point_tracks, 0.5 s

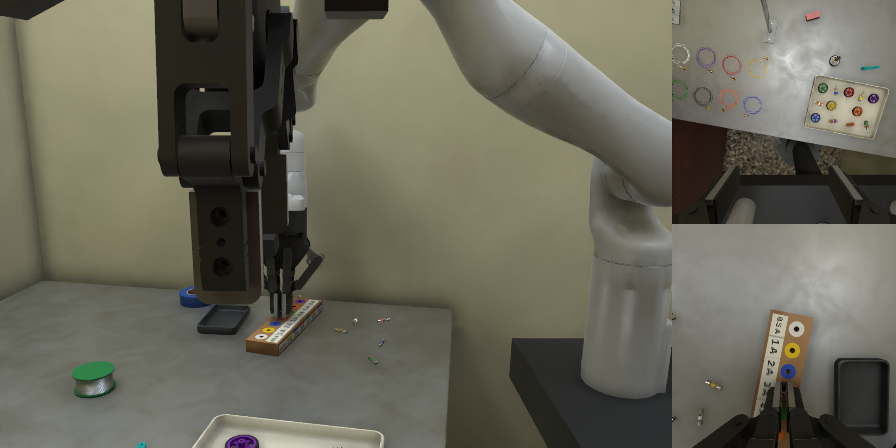R -81 112 906, -1 99 12, -99 -2 13, 4. L -35 3 247, 0 97 23, 1 -23 97, 85. Camera 368, 0 -97 -23
0: (280.2, 218.3, 0.892)
1: (288.4, 299.5, 0.905)
2: (272.4, 298.9, 0.908)
10: (237.2, -96.2, 0.219)
11: (265.4, 203.8, 0.298)
12: (224.0, 271.3, 0.196)

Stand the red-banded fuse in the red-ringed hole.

0: (280.2, 218.2, 0.893)
1: (293.4, 299.6, 0.904)
2: (267.4, 298.5, 0.909)
